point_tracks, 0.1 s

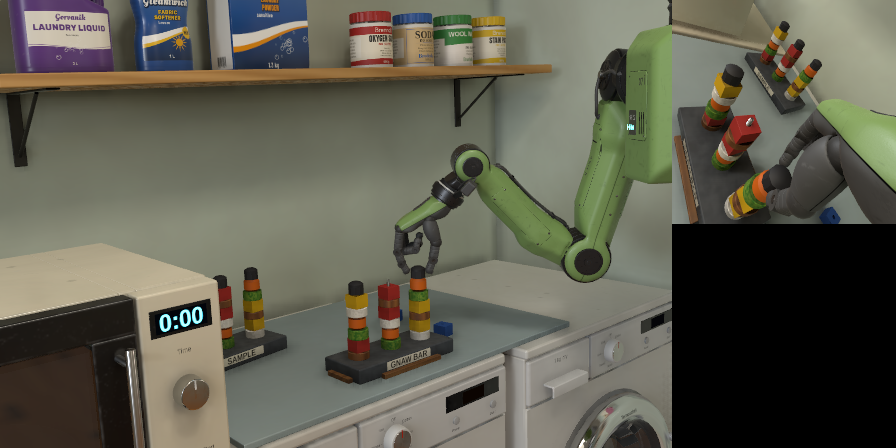R 155 83 1426, 5 99 16, -98 2 18, 17, tips 14 24 125, 15 67 125, 7 45 69, -10 42 62. Base. Camera 508, -5 -98 -17
0: (413.8, 204.3, 1.406)
1: (425.5, 265.9, 1.423)
2: (406.1, 266.1, 1.430)
3: (0.014, 0.024, 0.125)
4: (0.015, 0.067, 0.125)
5: (0.007, 0.045, 0.069)
6: (-0.010, 0.042, 0.062)
base: (0.000, 0.000, 0.000)

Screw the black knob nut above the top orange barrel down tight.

0: (413.7, 204.3, 1.407)
1: (425.4, 265.9, 1.423)
2: (406.2, 266.1, 1.430)
3: (0.004, 0.026, 0.125)
4: (0.025, 0.067, 0.125)
